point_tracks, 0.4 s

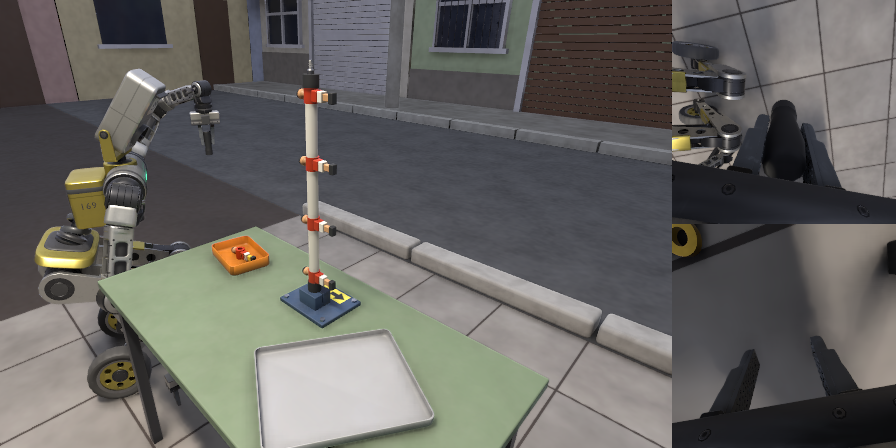R -535 621 1469, 0 91 41, -77 26 -59, 53. L -529 -340 1690, 0 91 41, 94 -14 31, 31. Base. Camera 1224, 1 -91 -41
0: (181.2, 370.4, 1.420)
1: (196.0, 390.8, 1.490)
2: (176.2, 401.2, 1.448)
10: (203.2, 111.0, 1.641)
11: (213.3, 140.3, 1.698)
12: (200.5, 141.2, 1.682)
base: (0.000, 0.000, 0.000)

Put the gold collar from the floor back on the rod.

0: (181.2, 370.4, 1.420)
1: (196.0, 390.8, 1.490)
2: (176.2, 401.1, 1.448)
10: (203.4, 111.0, 1.641)
11: (212.1, 140.4, 1.696)
12: (202.0, 141.1, 1.684)
base: (0.082, 0.001, 0.034)
